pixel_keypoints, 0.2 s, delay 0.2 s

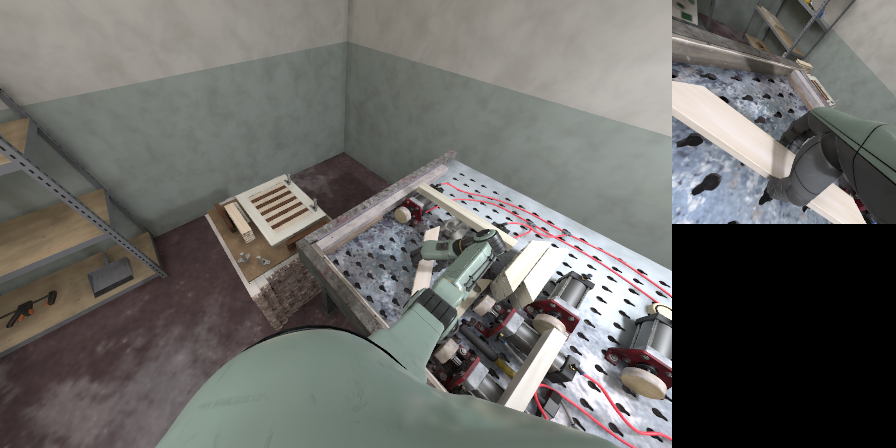R 358 169 896, 3 58 81, -92 -31 26, 48, tips 20 23 149, 31 89 150, 9 90 150, -14 51 68. Base. Head -15 50. Camera 1655, 0 -64 -77

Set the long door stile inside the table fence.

R598529448595558453582548454t502524495i499488498m499488496r500500500 B500500500
